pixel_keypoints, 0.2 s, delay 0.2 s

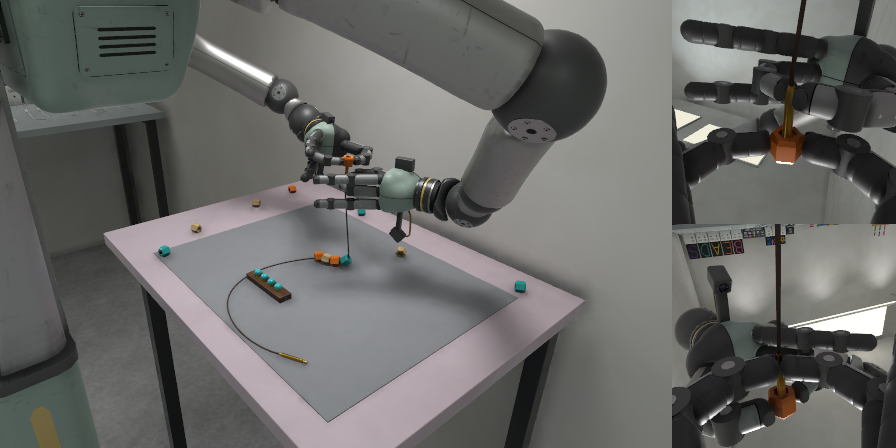R 16 -85 899, -87 -22 44, -50 36 -79, 0, tips 0 -12 129, 23 84 143, 0 5 131, -23 88 141. L 24 -110 879, 38 48 -79, 92 -9 39, 17, tips 0 20 128, 23 -84 143, 0 -15 130, -23 -79 145. Base. Camera 487, 2 -90 -43

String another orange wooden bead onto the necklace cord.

R568449500510428500505432500t500505497i500505497m500492496r500502499 L488374501522408503501409500t500501500i500499500m500500499r500500500 B500500500
